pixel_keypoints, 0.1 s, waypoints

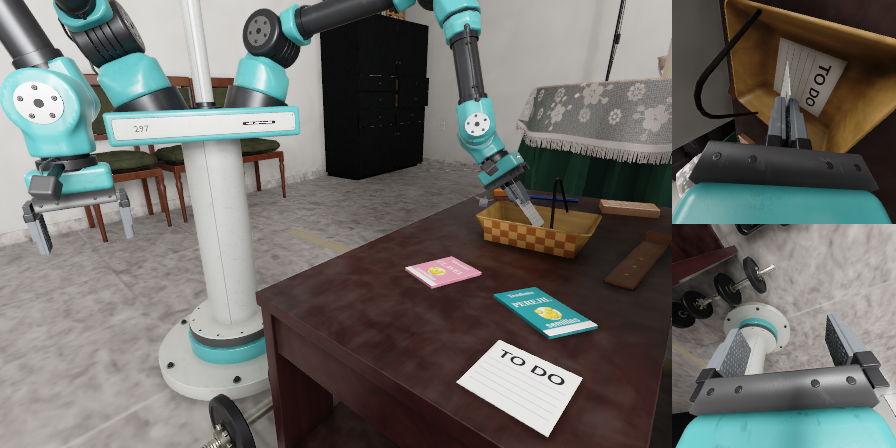R -373 17 522, 3 94 33, -84 20 -50, 94. L 439 -60 822, 50 85 -16, -54 45 71, 3. Camera 822, -4 -95 -32

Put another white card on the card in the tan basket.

R231396500296504500206529499 L659410496682477497694466491
